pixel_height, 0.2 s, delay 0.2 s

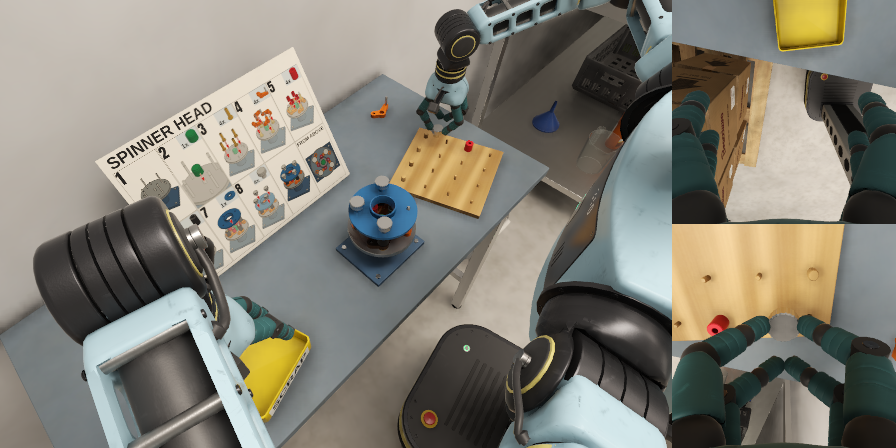R 208 662 727, 4 100 7, -88 0 48, 19, tips 18 -18 131, 19 18 131, -19 8 127, -19 -7 127. L -127 423 110, 0 100 0, 57 0 82, 112, tips 19 66 131, 19 -66 131, -19 -66 131, -19 66 131. Base. Camera 739, -4 82 56, 100 5 0

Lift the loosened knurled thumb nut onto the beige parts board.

R436131047500500500484t500508497i498487495m500499500r500500500 L229373316 B500500500
